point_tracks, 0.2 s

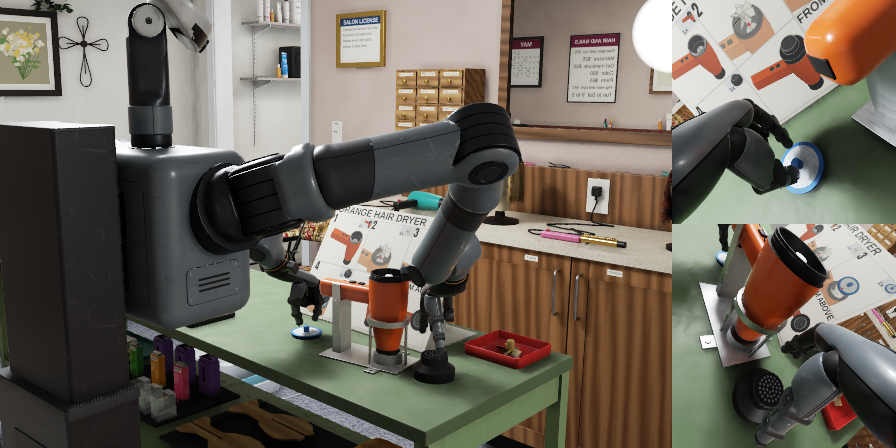R 190 216 1437, 2 98 19, -7 -19 98, 96, tips 17 -13 122, 29 102 125, 6 107 125, -13 40 67. L -68 211 1686, 4 97 22, -68 19 -71, 13, tips 17 -26 124, 25 -66 125, 6 -44 75, -13 -40 67. Base. Camera 1373, 0 -98 -18
0: (433.3, 274.4, 1.414)
1: (439.0, 344.7, 1.380)
2: (427.1, 324.7, 1.493)
3: (0.017, -0.013, 0.122)
4: (0.029, 0.102, 0.125)
5: (0.006, 0.107, 0.125)
6: (-0.013, 0.040, 0.067)
10: (302.8, 264.8, 1.660)
11: (300.1, 317.4, 1.675)
12: (310.2, 313.5, 1.698)
13: (0.017, -0.026, 0.124)
14: (0.025, -0.066, 0.125)
15: (0.006, -0.044, 0.075)
16: (-0.013, -0.040, 0.067)
base: (0.000, 0.000, 0.000)

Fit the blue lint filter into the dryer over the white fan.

0: (433.2, 274.8, 1.414)
1: (438.9, 345.0, 1.380)
2: (427.1, 325.0, 1.494)
3: (0.017, -0.012, 0.122)
4: (0.029, 0.104, 0.124)
5: (0.006, 0.106, 0.125)
6: (-0.013, 0.040, 0.066)
10: (302.6, 265.7, 1.660)
11: (299.9, 318.3, 1.675)
12: (310.0, 314.4, 1.698)
14: (0.026, -0.066, 0.125)
16: (-0.013, -0.041, 0.067)
